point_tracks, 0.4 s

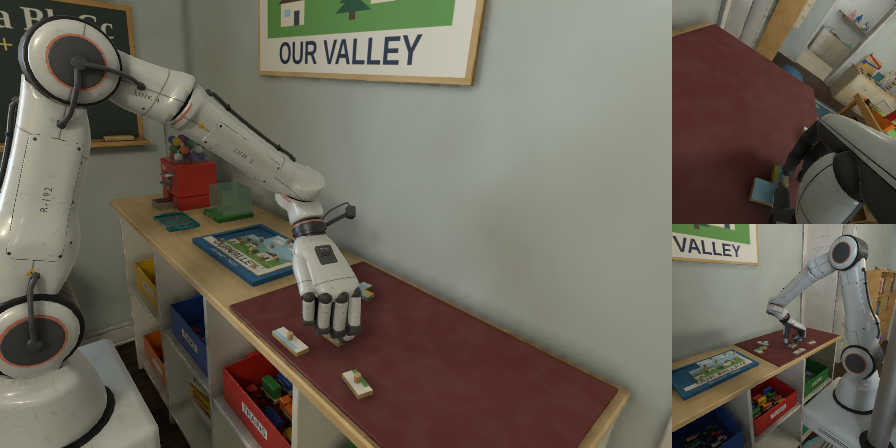R -5 213 784, -6 94 33, 47 32 -82, 7, tips 24 46 154, 25 87 157, 9 62 105, -14 57 94, -30 55 84. Base. Camera 479, 5 -94 -33
0: (336.0, 277.5, 0.744)
1: (329.1, 329.2, 0.795)
2: (335.6, 336.9, 0.773)
3: (0.024, 0.046, 0.154)
4: (0.025, 0.087, 0.157)
5: (0.009, 0.062, 0.105)
6: (-0.014, 0.057, 0.094)
7: (-0.030, 0.055, 0.084)
base: (0.000, 0.000, 0.000)

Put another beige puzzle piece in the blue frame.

0: (335.7, 278.8, 0.745)
1: (329.8, 331.4, 0.794)
2: (334.5, 337.0, 0.777)
3: (0.024, 0.052, 0.154)
4: (0.026, 0.078, 0.157)
7: (-0.030, 0.056, 0.084)
